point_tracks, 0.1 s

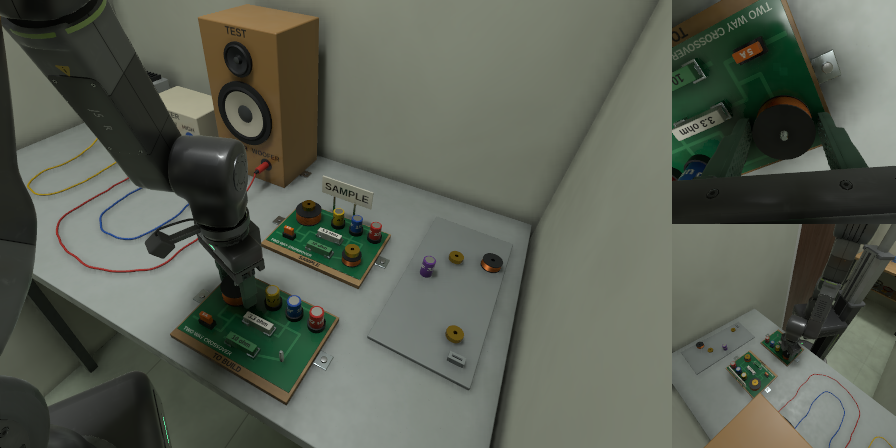R -159 101 600, -4 75 66, -68 -51 53, 59. Base. Camera 1310, 5 -75 -66
0: (225.2, 230.8, 0.521)
1: (250.1, 300.6, 0.579)
2: (223.8, 271.2, 0.621)
base: (0.000, 0.000, 0.000)

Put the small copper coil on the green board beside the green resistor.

0: (224.1, 225.2, 0.514)
1: (249.5, 296.4, 0.572)
2: (222.9, 267.0, 0.614)
